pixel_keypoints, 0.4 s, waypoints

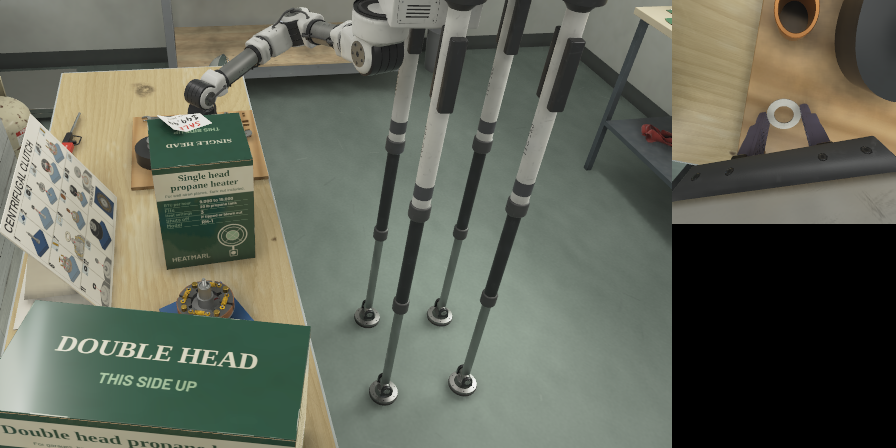R -360 -160 1738, -6 76 64, -69 -50 52, 44. Base. Camera 1035, 6 -77 -64

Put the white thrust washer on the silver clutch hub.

R363283435372352437362338438 B500500500
